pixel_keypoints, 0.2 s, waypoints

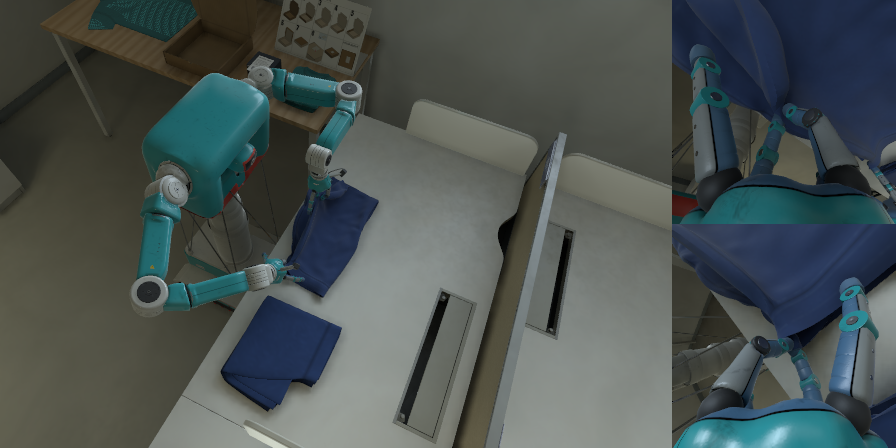R -177 148 1500, 27 -4 96, -48 86 17, 0, tips 0 5 118, 75 0 122, 0 11 125, -83 0 119. L -60 -98 1613, -2 57 82, 89 38 -24, 0, tips 0 7 125, 85 0 118, 0 -5 127, -75 0 122. Base. Camera 1392, 7 -55 -84

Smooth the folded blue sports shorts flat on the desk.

R433571500t500521480i500500499m500457455r498500499 L477424504482458503477455503t500465468i500500500m500552444r500500500 B500500500
